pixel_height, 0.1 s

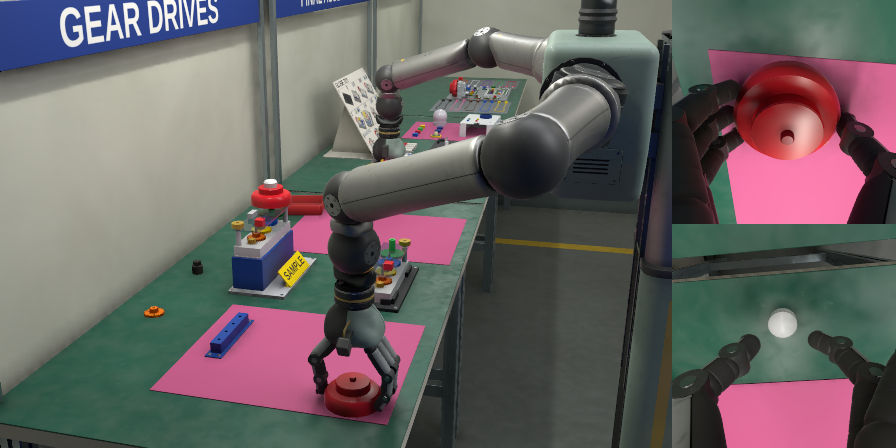R 142 596 2095, 0 100 0, 96 0 -27, 40, tips 0 -30 145, 23 100 131, 0 28 147, -23 102 129. L 21 620 1046, 0 100 0, -96 0 27, 83, tips 0 53 145, 23 -43 146, 0 -48 146, -23 -41 147. Base. Camera 642, 0 32 95, 100 1 0

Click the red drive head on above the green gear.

R388186047500500500499t500500500i500503498m500500500r500499500 L354380033501500500483t500455490i500524497m500523498r500524496 B500500500
